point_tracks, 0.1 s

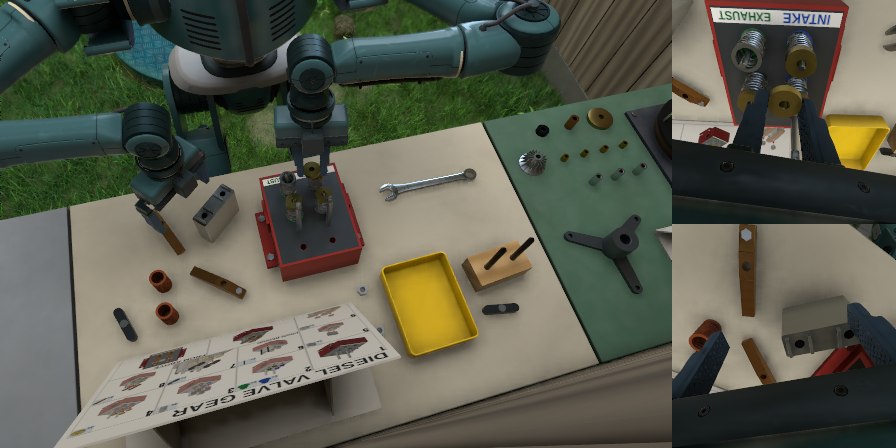R -274 -41 855, -7 42 90, 52 -75 39, 110. L -41 -96 823, -3 58 82, 100 -5 8, 28. Base. Camera 881, 5 -43 -90
0: (163.1, 163.8, 0.747)
1: (155.7, 227.9, 0.830)
2: (203.5, 173.8, 0.881)
10: (310.1, 113.1, 0.725)
11: (325.0, 166.2, 0.825)
12: (296.7, 167.4, 0.821)
base: (0.000, 0.000, 0.000)

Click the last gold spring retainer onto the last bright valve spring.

0: (163.0, 163.6, 0.747)
1: (155.7, 227.8, 0.829)
2: (203.4, 173.7, 0.881)
10: (286.1, 110.5, 0.733)
11: (300.1, 163.4, 0.832)
12: (278.5, 164.6, 0.829)
